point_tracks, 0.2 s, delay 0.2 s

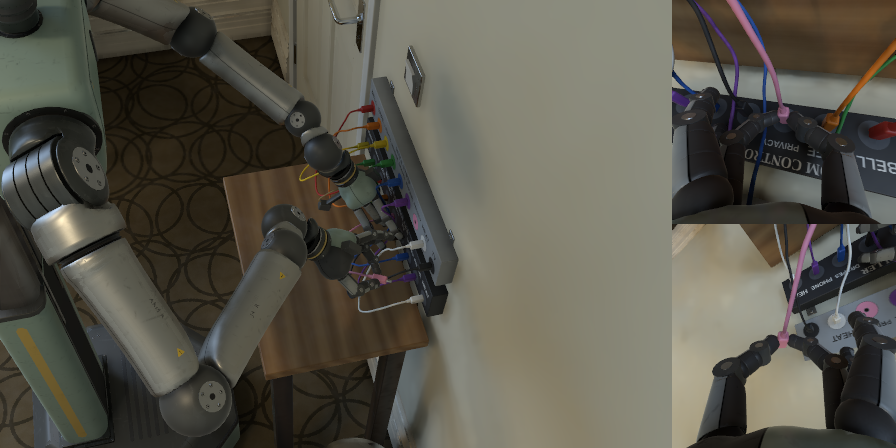R 70 95 1517, 67 39 63, 14 -90 41, 7, tips 0 -14 144, 23 77 145, 0 11 146, -23 77 146. L 108 -21 1790, 57 53 62, -9 -71 70, 6, tips 0 12 143, 23 -78 145, 0 -11 145, -23 -78 145. Base. Camera 1551, 4 -58 -82
0: (329.0, 250.5, 1.441)
1: (371.8, 281.0, 1.511)
2: (373.6, 267.4, 1.522)
3: (0.000, -0.014, 0.144)
4: (0.023, 0.077, 0.145)
5: (0.000, 0.011, 0.146)
6: (-0.023, 0.077, 0.146)
10: (353.8, 182.8, 1.715)
11: (383.7, 209.6, 1.798)
12: (385.2, 217.8, 1.781)
13: (0.000, 0.012, 0.143)
14: (0.023, -0.078, 0.145)
15: (0.000, -0.011, 0.145)
16: (-0.023, -0.078, 0.145)
base: (0.000, 0.000, 0.000)

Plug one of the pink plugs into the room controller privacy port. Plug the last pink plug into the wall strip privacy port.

0: (328.9, 250.6, 1.441)
1: (372.0, 279.3, 1.513)
2: (373.3, 269.3, 1.521)
3: (0.000, 0.001, 0.138)
4: (0.023, 0.078, 0.145)
5: (0.000, -0.010, 0.135)
6: (-0.023, 0.076, 0.145)
10: (352.8, 183.1, 1.714)
11: (383.1, 210.7, 1.795)
12: (384.3, 217.1, 1.781)
13: (0.000, 0.007, 0.141)
14: (0.023, -0.092, 0.137)
15: (0.000, 0.001, 0.139)
16: (-0.023, -0.094, 0.136)
